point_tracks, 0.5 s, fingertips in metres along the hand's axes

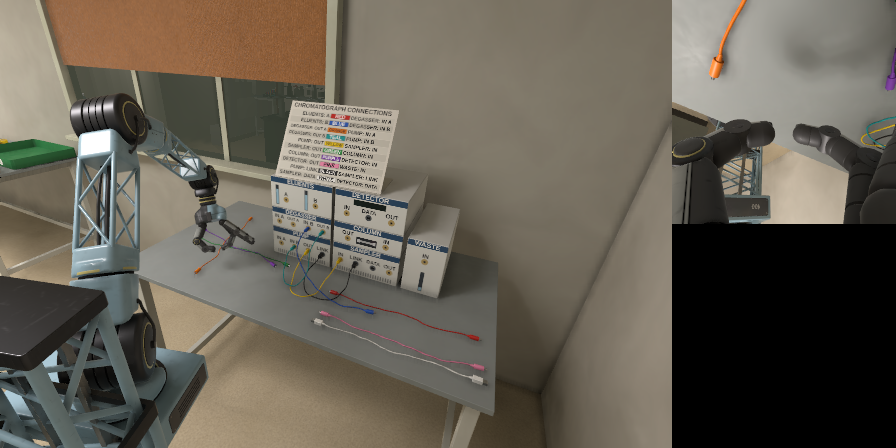R -444 99 1262, 16 97 15, 95 -20 23, 18, tips 0 -22 158, 30 125 157, 0 20 160, -30 125 157. Base. Camera 774, 4 -89 -45
0: (210.9, 218.3, 1.244)
1: (212.6, 250.3, 1.258)
2: (223.1, 248.1, 1.267)
3 thumb: (0.000, -0.022, 0.158)
4 index: (0.030, 0.125, 0.157)
5 middle: (0.000, 0.020, 0.160)
6 ring: (-0.030, 0.125, 0.157)
base: (0.000, 0.000, 0.000)

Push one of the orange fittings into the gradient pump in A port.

0: (200.5, 224.7, 1.286)
1: (196.2, 255.2, 1.298)
2: (205.1, 255.7, 1.291)
6 ring: (-0.030, 0.124, 0.157)
